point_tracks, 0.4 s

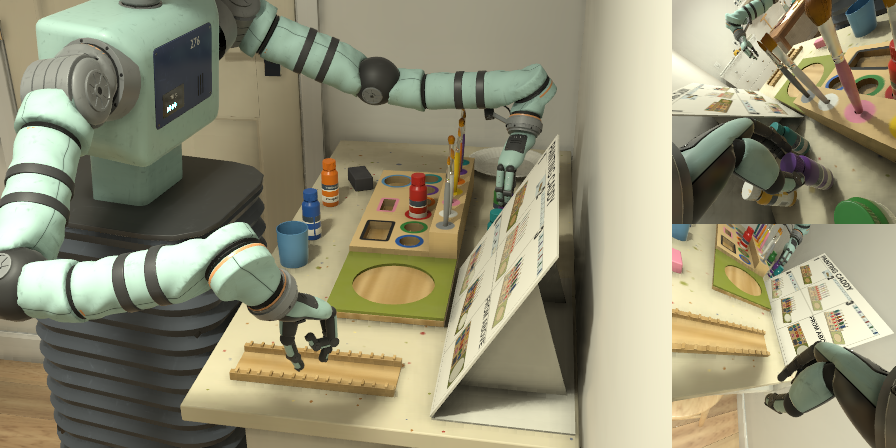R -32 172 1153, 4 90 44, 87 -25 44, 12, tips 13 22 104, 13 56 106, 5 36 62. L 313 -51 1638, 4 90 44, 39 -42 82, 29, tips 13 -19 105, 18 -61 105, 4 -61 105. Base. Camera 780, -3 -90 -44
0: (305.4, 275.6, 1.100)
1: (299.4, 361.0, 1.146)
2: (320.9, 353.3, 1.160)
3: (0.013, 0.022, 0.104)
4: (0.013, 0.056, 0.106)
5: (0.005, 0.036, 0.062)
10: (509.5, 133.3, 1.586)
11: (509.5, 190.1, 1.659)
12: (503.3, 200.6, 1.618)
13: (0.013, -0.019, 0.105)
14: (0.018, -0.061, 0.105)
15: (0.004, -0.061, 0.105)
base: (0.000, 0.000, 0.000)

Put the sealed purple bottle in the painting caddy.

0: (305.2, 275.7, 1.100)
1: (299.3, 361.1, 1.146)
2: (320.8, 353.4, 1.160)
3: (0.013, 0.022, 0.105)
4: (0.012, 0.056, 0.106)
5: (0.005, 0.037, 0.063)
10: (509.2, 134.5, 1.587)
11: (507.9, 193.4, 1.650)
12: (504.4, 199.3, 1.628)
13: (0.013, -0.021, 0.104)
14: (0.018, -0.053, 0.105)
15: (0.004, -0.053, 0.105)
